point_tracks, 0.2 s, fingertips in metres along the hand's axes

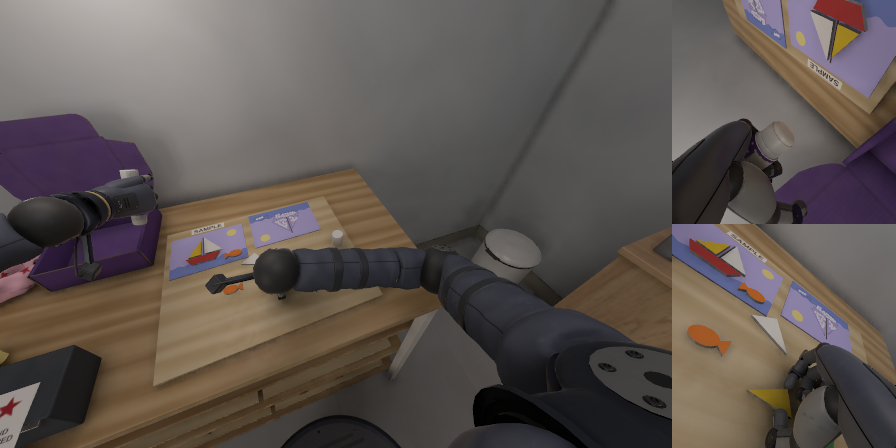R -135 144 599, 0 71 70, -26 -68 69, 14, tips 17 25 107, 17 65 108, 6 44 74, -10 41 66, -21 39 60. L -467 -63 567, -65 -26 71, -76 22 -61, 9, tips 15 -12 124, 19 -37 68, 5 -35 67, -9 -32 62, -28 -85 109. Base. Camera 532, 0 -71 -71
0: (270.2, 251.4, 0.514)
1: (280.2, 288.5, 0.587)
2: (278.8, 276.5, 0.610)
3 thumb: (0.017, 0.025, 0.107)
4 index: (0.017, 0.065, 0.108)
5 middle: (0.006, 0.044, 0.074)
6 ring: (-0.010, 0.041, 0.066)
7 little: (-0.021, 0.039, 0.060)
10: (136.2, 207.2, 0.481)
11: (124.1, 196.7, 0.558)
12: (140.0, 194.9, 0.576)
13 thumb: (0.015, -0.012, 0.124)
14 index: (0.019, -0.037, 0.068)
15 middle: (0.005, -0.035, 0.067)
16 ring: (-0.009, -0.032, 0.062)
17 little: (-0.028, -0.085, 0.109)
base: (0.000, 0.000, 0.000)

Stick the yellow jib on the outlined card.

0: (270.2, 251.3, 0.514)
1: (280.1, 287.5, 0.588)
2: (278.9, 277.4, 0.608)
3 thumb: (0.018, 0.028, 0.106)
4 index: (0.018, 0.061, 0.108)
5 middle: (0.006, 0.044, 0.075)
6 ring: (-0.010, 0.041, 0.067)
7 little: (-0.022, 0.039, 0.059)
10: (136.2, 207.1, 0.481)
11: (123.2, 196.8, 0.557)
12: (140.9, 194.8, 0.576)
14 index: (0.020, -0.040, 0.064)
15 middle: (0.005, -0.039, 0.062)
16 ring: (-0.009, -0.036, 0.057)
